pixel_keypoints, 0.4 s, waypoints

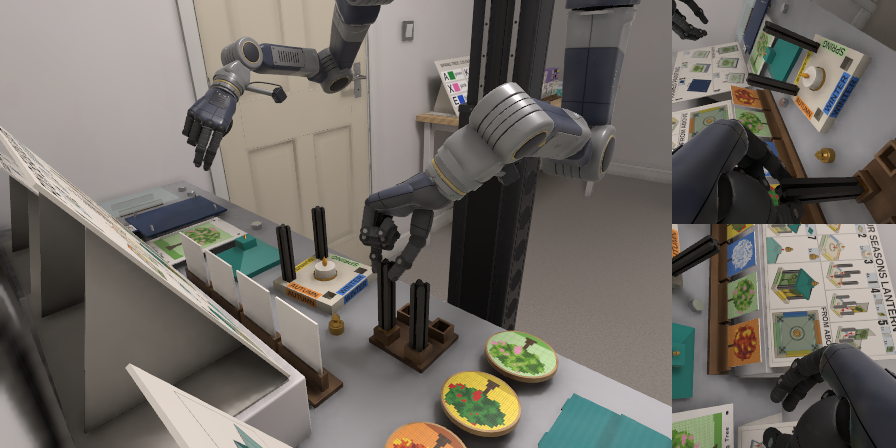R -262 -128 823, -41 86 31, 6 36 -93, 22, tips 15 28 124, 24 65 125, 6 65 125, -10 40 66, -21 39 59. L 68 59 561, -27 96 8, 70 26 -67, 5, tips 15 -32 124, 15 -60 125, 6 -43 73, -10 -40 64, -21 -39 58. Base. Camera 1204, -6 -90 -42

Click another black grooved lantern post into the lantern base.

R389319500372399503367407496t500500500i500500500m500500500r500500500l500500500 L540406562523527565513521558t501487497i502511496m500500496r500500496l501500496 B500500500
